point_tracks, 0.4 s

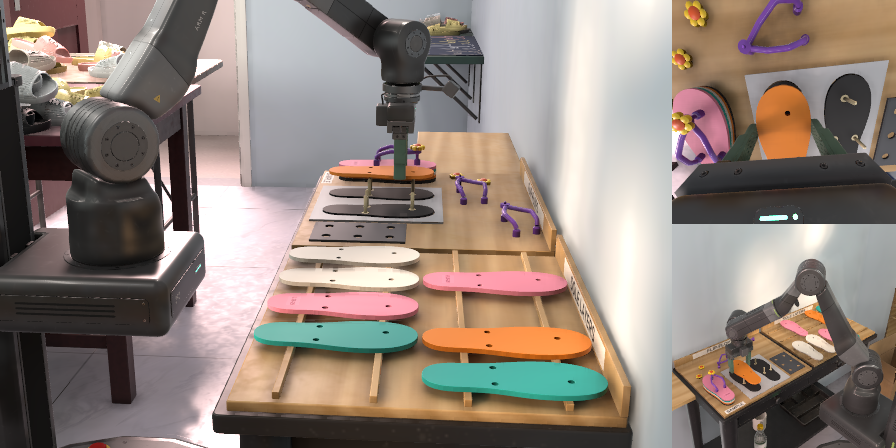R 117 -103 1651, 0 95 30, -11 30 -95, 75. Base. Camera 459, -1 -96 -30
0: (401.0, 99.9, 1.615)
1: (400.6, 159.9, 1.696)
2: (398.6, 172.4, 1.606)
base: (0.000, 0.000, 0.000)

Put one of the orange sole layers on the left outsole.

0: (401.2, 105.5, 1.618)
1: (400.7, 165.4, 1.697)
2: (398.8, 177.4, 1.612)
